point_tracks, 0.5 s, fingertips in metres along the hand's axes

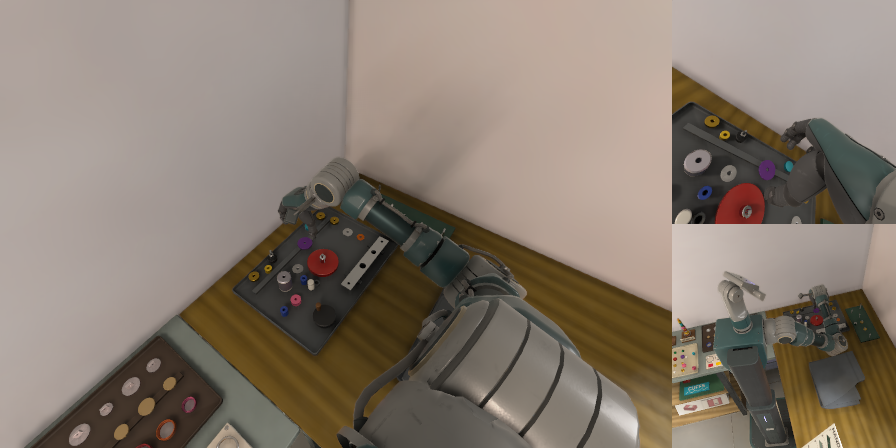R -89 7 752, 1 66 75, -76 -48 43, 68, tips 15 5 125, 24 91 125, 6 86 125, -10 40 67, -21 39 60. Base. Head -46 48. Camera 682, 0 -67 -75
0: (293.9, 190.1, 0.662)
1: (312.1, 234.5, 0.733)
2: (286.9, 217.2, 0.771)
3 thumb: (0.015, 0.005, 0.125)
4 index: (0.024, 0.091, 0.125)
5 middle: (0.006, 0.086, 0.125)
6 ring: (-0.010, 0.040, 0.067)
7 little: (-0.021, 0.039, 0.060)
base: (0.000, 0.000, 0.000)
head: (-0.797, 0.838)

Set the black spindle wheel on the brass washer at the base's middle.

0: (259.8, 200.5, 0.659)
1: (276.7, 239.6, 0.740)
2: (262.0, 230.7, 0.759)
3 thumb: (0.015, 0.024, 0.125)
4 index: (0.024, 0.067, 0.125)
5 middle: (0.006, 0.068, 0.125)
